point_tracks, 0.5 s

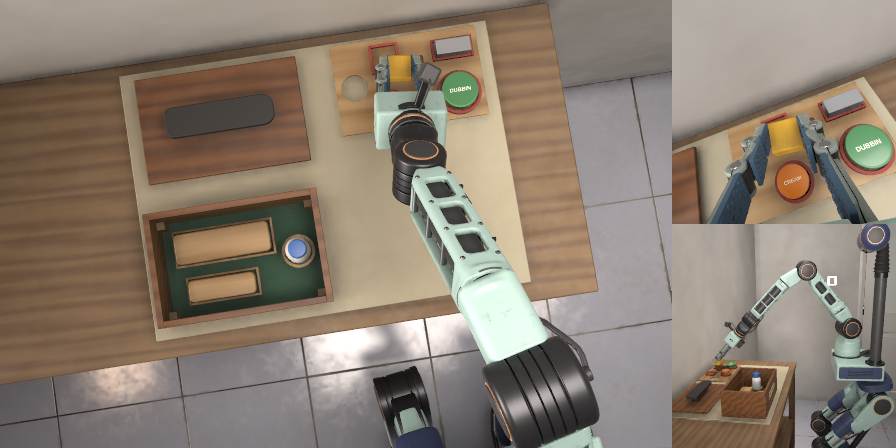R 97 -235 1329, -2 -61 79, 100 -3 1, 35. Base. Camera 1406, 1 -8 -100
0: (406.6, 107.3, 1.234)
1: (381.5, 67.9, 1.329)
2: (417.6, 66.9, 1.330)
base: (0.000, 0.000, 0.000)

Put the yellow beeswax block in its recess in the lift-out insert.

0: (398.6, 90.6, 1.273)
1: (371.3, 55.7, 1.368)
2: (399.9, 51.4, 1.368)
